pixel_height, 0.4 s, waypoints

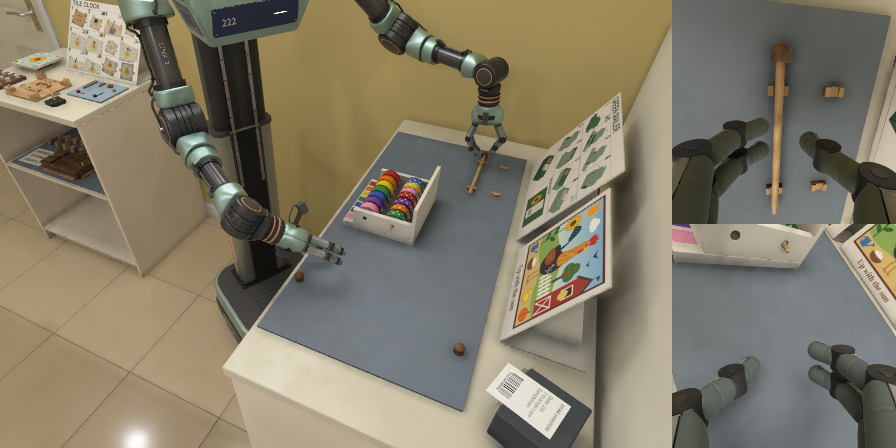R -12 726 729, 77 62 16, 54 -49 -68, 41, tips 0 -29 145, 12 28 147, -12 29 147. L 449 703 1155, 12 99 -6, 90 -14 -42, 26, tips 0 22 145, 12 -21 147, -12 -21 147. Base. Camera 782, 0 66 76, 100 0 0

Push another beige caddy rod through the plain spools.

R330253056500500500501t500500500i500500500m500500500 L482156052t500500500i500500500m500500500 B500500500
